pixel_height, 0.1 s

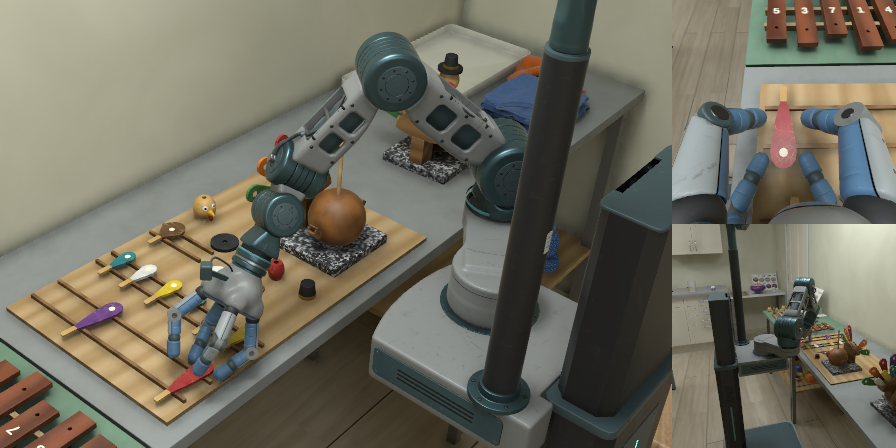R -154 1069 1190, -43 74 -51, -20 47 86, 61, tips 0 -40 158, 40 0 158, 0 40 158, -40 0 157. Base. Camera 1114, 3 56 83, 100 -6 0

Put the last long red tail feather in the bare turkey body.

R198360041499501500490t500505500i495500500m500494500r505500500
